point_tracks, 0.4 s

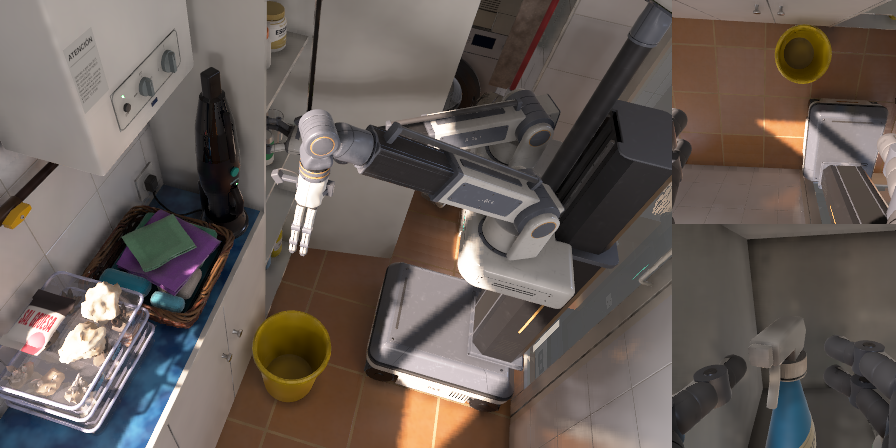R -219 -257 1386, -98 -21 5, 19 -75 63, 54, tips 0 -35 145, 12 36 147, -12 36 147. L -59 -6 1053, -12 63 77, 25 -73 64, 126, tips 0 75 145, 12 -74 147, -12 -74 147. Camera 1926, 11 -63 -77
0: (298.9, 140.5, 1.379)
1: (253.7, 140.5, 1.362)
2: (261.4, 124.0, 1.409)
3: (0.000, -0.035, 0.145)
4: (0.012, 0.036, 0.147)
5: (-0.012, 0.036, 0.147)
10: (312.2, 181.7, 0.961)
11: (316.9, 196.7, 1.099)
12: (297.5, 246.3, 1.006)
13: (0.000, 0.075, 0.145)
14: (0.012, -0.074, 0.147)
15: (-0.012, -0.074, 0.147)

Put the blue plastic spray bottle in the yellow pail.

0: (286.0, 137.3, 1.379)
1: (240.8, 136.8, 1.364)
2: (248.7, 121.2, 1.409)
3: (0.000, -0.031, 0.145)
4: (0.012, 0.032, 0.146)
5: (-0.012, 0.032, 0.146)
